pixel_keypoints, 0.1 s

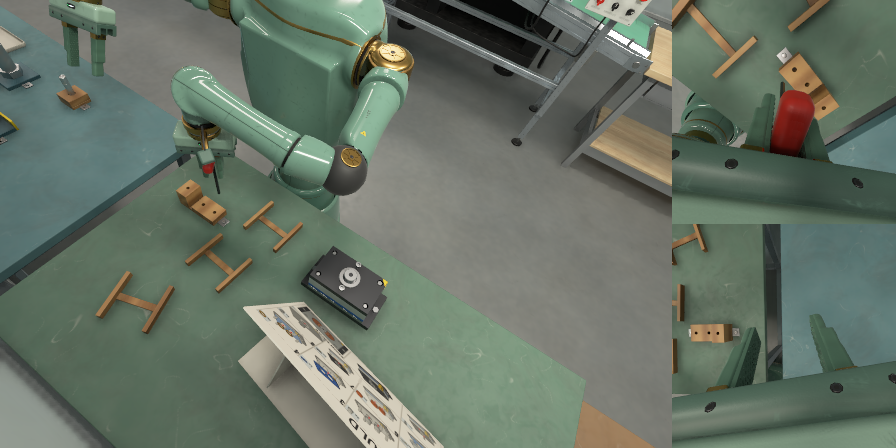R -527 -335 715, -30 82 48, -91 -40 10, 51. L -274 -117 760, -15 54 83, -99 -5 -15, 20. Base. Camera 798, 14 -54 -83

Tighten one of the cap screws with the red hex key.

R248165500264271500237253500 L391374488393435490402433490 B500500500
